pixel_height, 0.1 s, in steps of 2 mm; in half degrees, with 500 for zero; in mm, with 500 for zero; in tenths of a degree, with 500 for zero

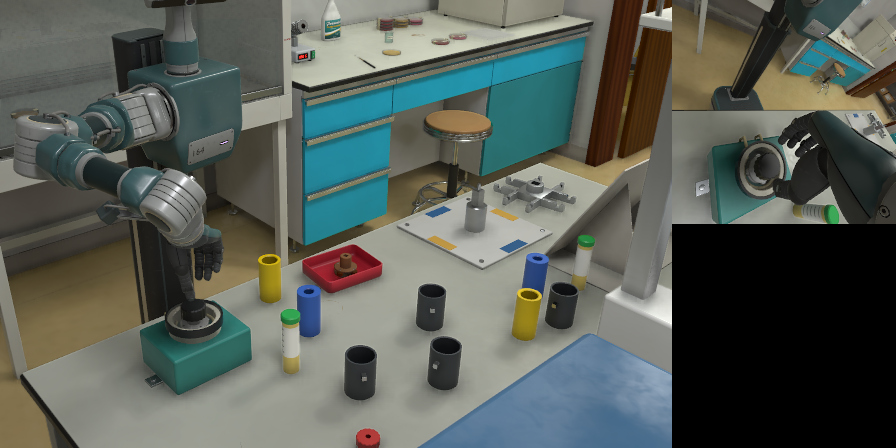R -235 645 1045, 1 100 0, 1 0 100, 48, tips 6 15 123, 22 76 125, 4 80 125, -12 72 121, -28 76 109. Base. Camera 1656, 1 45 89, 100 -1 0

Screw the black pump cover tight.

R186267520500500500524t508489501i499514500m500512500r500515500l500515500 B500500500
